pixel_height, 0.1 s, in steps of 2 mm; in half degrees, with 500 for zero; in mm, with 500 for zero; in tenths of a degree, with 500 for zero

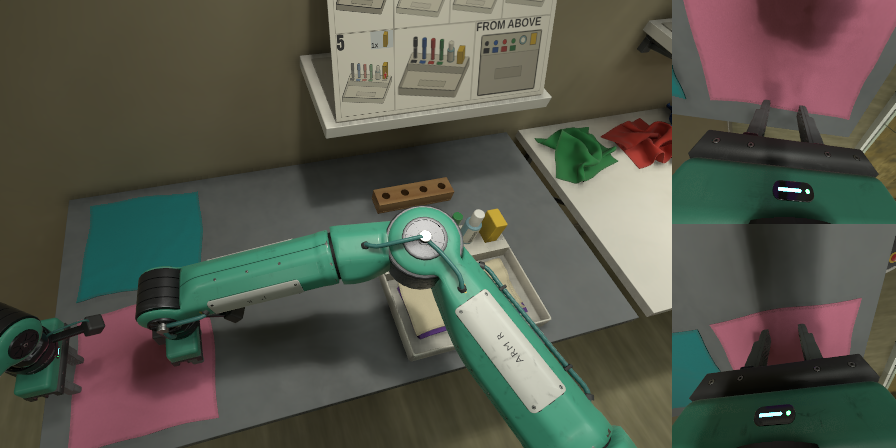R -213 754 236, -1 100 -1, 27 0 -96, 41. L -414 756 181, 0 100 -1, 26 -1 -97, 40. Base. Camera 1601, 5 82 57, 100 -6 0

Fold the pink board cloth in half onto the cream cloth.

R196344424 L074373423 B500500500
